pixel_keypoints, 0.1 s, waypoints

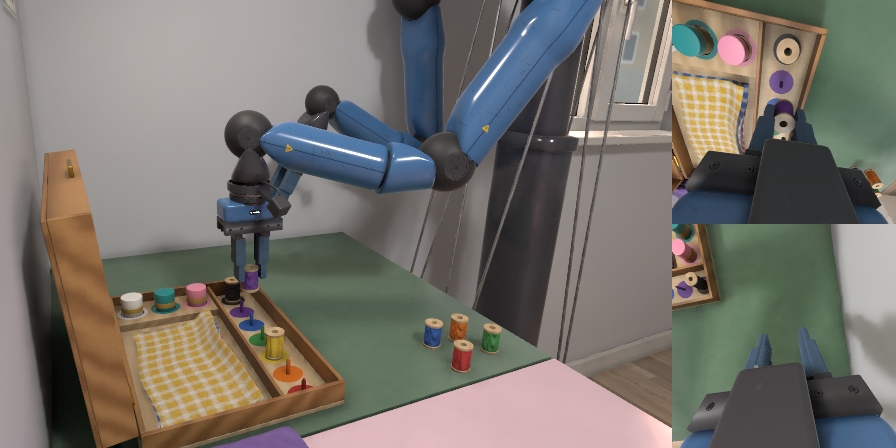R -129 -61 1105, -45 89 4, -47 -27 84, 38. L -142 78 841, -4 96 29, 88 -10 46, 26. Base. Camera 410, 5 -96 -29

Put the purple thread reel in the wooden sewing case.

R465383500445461500435452500 L405472520417572517393577520 B500500500
